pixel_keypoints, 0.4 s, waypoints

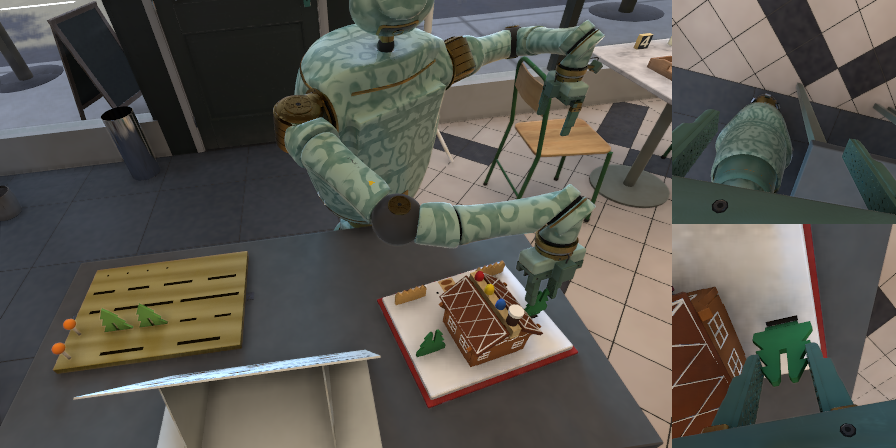R 421 146 788, 11 82 57, 95 -25 17, 39. L 602 -287 1064, 7 72 69, 14 68 -72, 110. Base. Camera 763, -7 -72 -69

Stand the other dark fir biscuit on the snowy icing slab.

R712541508690612508711602506 L729281500 B500500500
